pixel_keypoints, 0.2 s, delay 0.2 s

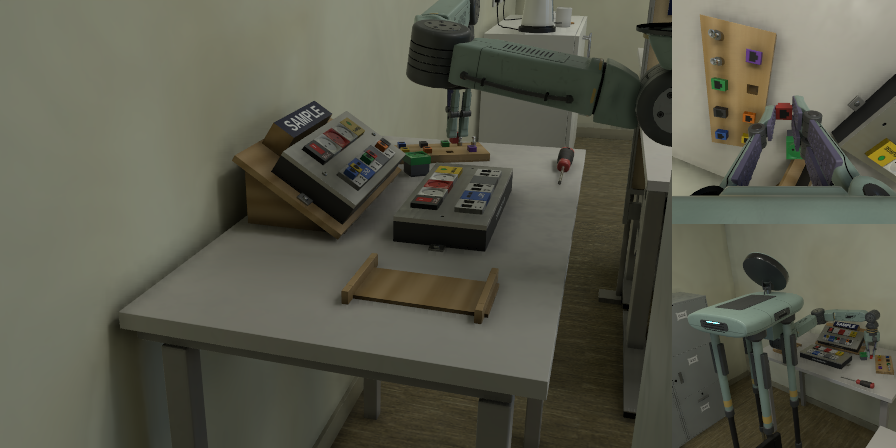R 252 -206 1619, 1 93 36, 27 34 -90, 20. Base. Camera 464, -1 -94 -35

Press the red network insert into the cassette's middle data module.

R628266422620356420630360427 B500500500
